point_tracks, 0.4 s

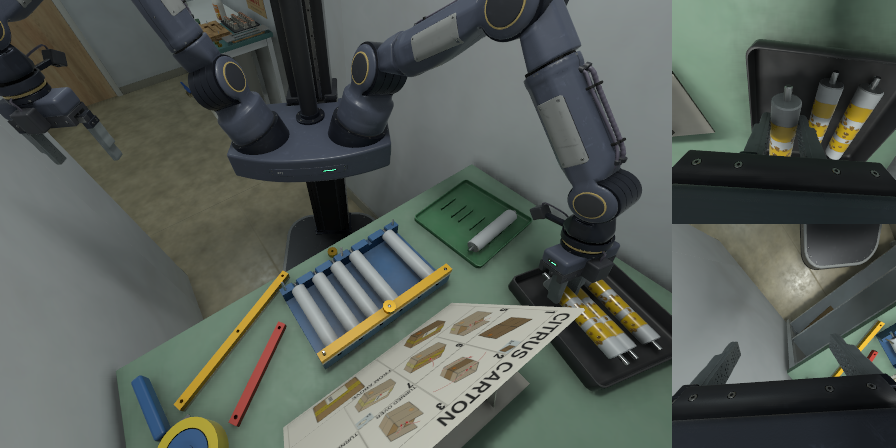R -489 -135 587, 9 62 78, 100 -5 -8, 110. L 444 133 587, 18 79 59, 94 -31 14, 31. Base. Camera 1454, -9 -62 -78
0: (30.5, 95.2, 0.494)
1: (54.0, 156.1, 0.592)
2: (115.9, 151.4, 0.582)
10: (581.3, 245.3, 0.517)
11: (573.4, 286.8, 0.591)
12: (551.6, 295.7, 0.584)
base: (0.000, 0.000, 0.000)

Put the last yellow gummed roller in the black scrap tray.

0: (30.5, 95.2, 0.494)
1: (54.0, 156.1, 0.592)
2: (115.8, 151.4, 0.582)
10: (579.4, 248.7, 0.526)
11: (565.3, 291.8, 0.597)
12: (556.8, 295.3, 0.595)
